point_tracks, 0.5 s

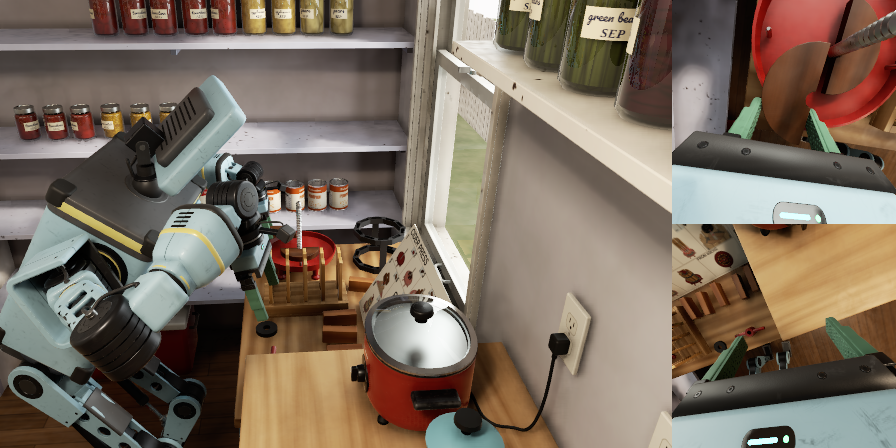R -133 139 1112, 25 87 42, -7 45 -89, 110. L -222 23 1922, 25 86 44, 8 44 -90, 60. Base. Camera 1004, 1 -89 -46
0: (246.8, 241.7, 1.061)
1: (272.0, 276.9, 1.169)
2: (259.7, 315.0, 1.054)
10: (257.6, 198.1, 1.868)
11: (268.3, 235.2, 1.886)
12: (268.9, 224.5, 1.957)
base: (0.000, 0.000, 0.000)

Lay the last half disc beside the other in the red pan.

0: (247.2, 241.9, 1.061)
1: (272.3, 277.1, 1.169)
2: (260.1, 315.3, 1.054)
10: (276.1, 202.5, 1.865)
11: (287.0, 238.9, 1.887)
12: (286.7, 229.2, 1.950)
